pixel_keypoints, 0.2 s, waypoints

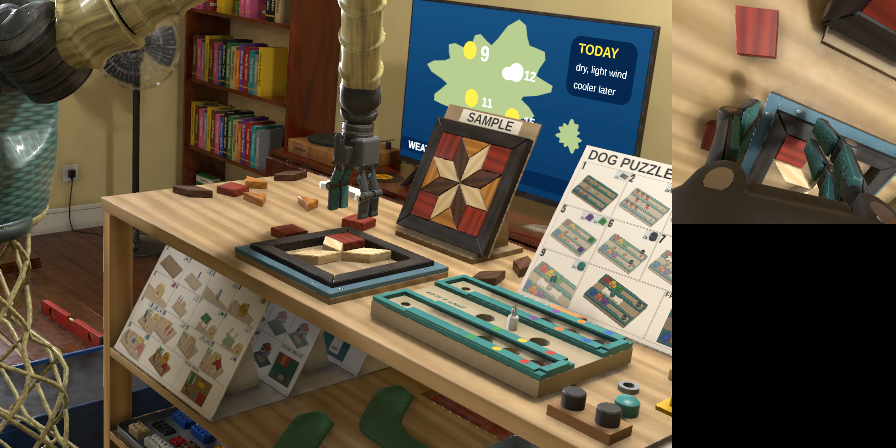R 34 -36 1938, -6 96 28, 72 24 -65, 70. Base. Camera 1486, 7 -96 -28

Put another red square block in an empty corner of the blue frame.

R524379525503456523537469526 B500500500
